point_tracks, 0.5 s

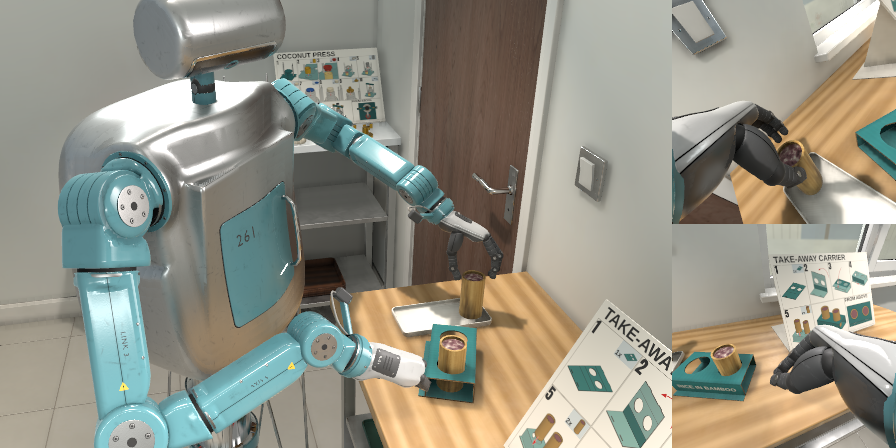R 125 251 1113, 29 39 87, 90 19 -39, 0, tips 16 38 125, 17 50 125, 6 44 74. L 294 104 1428, 12 98 17, -97 8 23, 56, tips 16 -12 124, 21 -85 125, 4 -81 125. Base. Camera 843, -1 -89 -45
0: (394.9, 358.6, 1.009)
1: (404.9, 372.8, 1.117)
2: (416.3, 376.1, 1.109)
3: (0.016, 0.038, 0.125)
4: (0.017, 0.050, 0.125)
5: (0.006, 0.044, 0.074)
10: (468.5, 216.8, 1.408)
11: (455.2, 273.2, 1.437)
12: (491.6, 271.0, 1.419)
13: (0.016, -0.012, 0.124)
14: (0.021, -0.085, 0.125)
15: (0.004, -0.081, 0.125)
base: (0.000, 0.000, 0.000)

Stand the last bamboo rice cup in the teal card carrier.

3: (0.015, 0.041, 0.124)
4: (0.017, 0.051, 0.125)
5: (0.006, 0.044, 0.073)
10: (467.5, 226.9, 1.418)
11: (460.8, 282.3, 1.444)
12: (483.9, 280.9, 1.433)
13: (0.016, -0.035, 0.121)
14: (0.020, -0.068, 0.124)
15: (0.005, -0.070, 0.124)
